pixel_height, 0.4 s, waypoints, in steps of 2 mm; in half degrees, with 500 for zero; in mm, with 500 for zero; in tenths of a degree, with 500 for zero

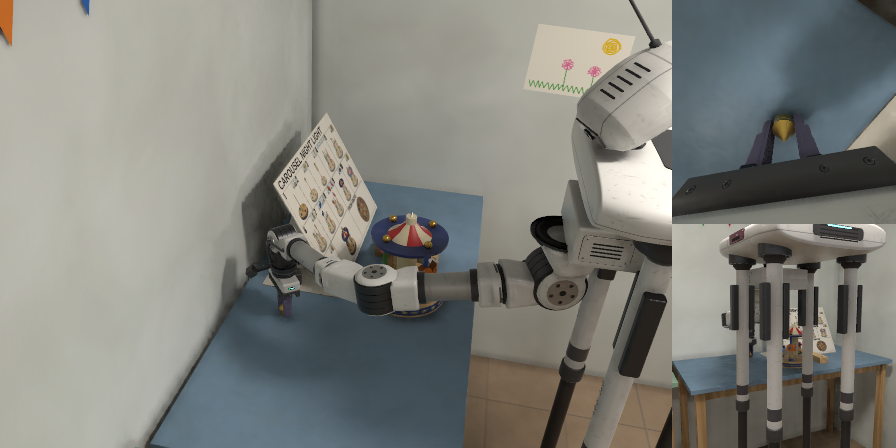R -110 1095 1392, 0 100 0, -42 0 91, 28. Base. Camera 1912, 1 51 86, 100 -3 0

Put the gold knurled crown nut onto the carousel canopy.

R304259482500493500472 B500500500
